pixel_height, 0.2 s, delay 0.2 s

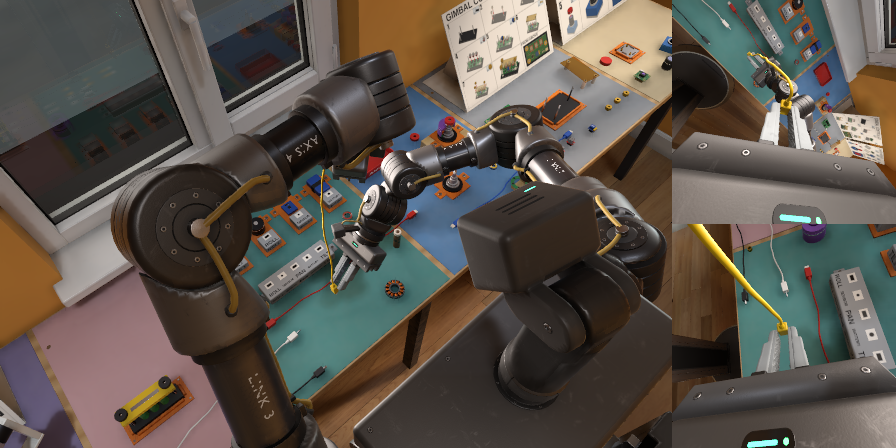R -45 1023 536, -49 74 -46, -65 5 76, 13. L -4 617 531, -3 94 33, 16 -33 93, 13. Base. Camera 1130, -4 83 56, 100 5 0

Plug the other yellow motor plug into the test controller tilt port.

R337277112501508500487 L344169497501503506487 B500500500
